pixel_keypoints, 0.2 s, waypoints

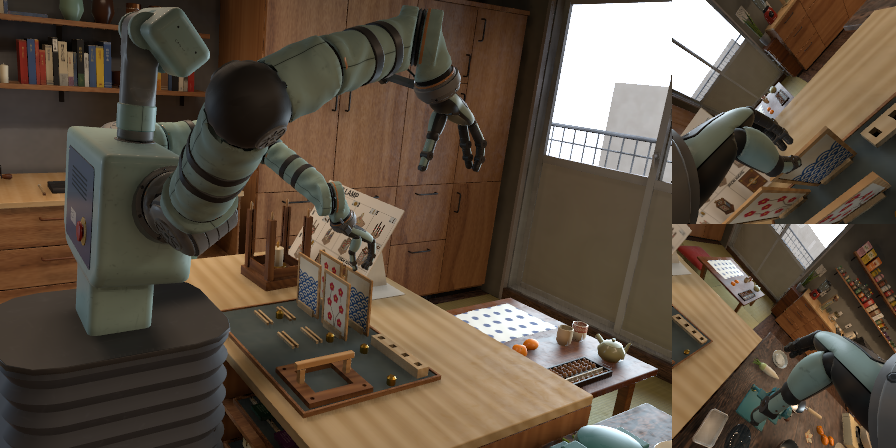R 171 -91 903, -8 96 27, 85 -8 53, 81, tips 13 -10 103, 18 89 104, 3 89 105. L 61 104 1476, -7 96 28, -85 10 -53, 18, tips 12 -24 105, 17 -54 105, 4 -54 105. Base. Camera 664, 8 -96 -27

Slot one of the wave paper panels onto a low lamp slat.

R621289500585411500634408500t500500500 L527498504518568505528565502t500500500m500501499 B500500500
